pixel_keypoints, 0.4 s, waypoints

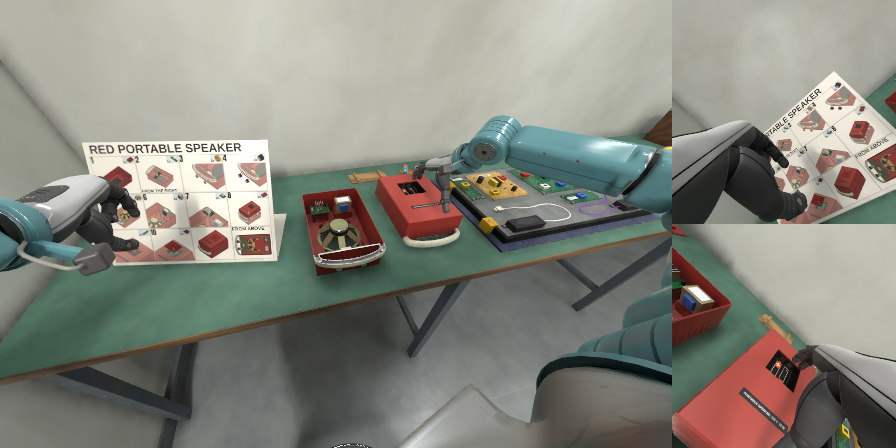R 259 -81 633, 0 73 68, -22 -67 71, 96, tips 15 -32 110, 21 126 111, 4 126 112. L -316 4 351, -11 39 92, 26 90 -35, 23, tips 15 -20 124, 15 -73 125, 6 -43 74. Base. Head -29 43. Camera 484, 0 -73 -68

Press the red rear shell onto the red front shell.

R604399509602477509580441508t500500500i500500500m500501499 L216439500295520502296486498t500500500i499500500m500500500 B500500500
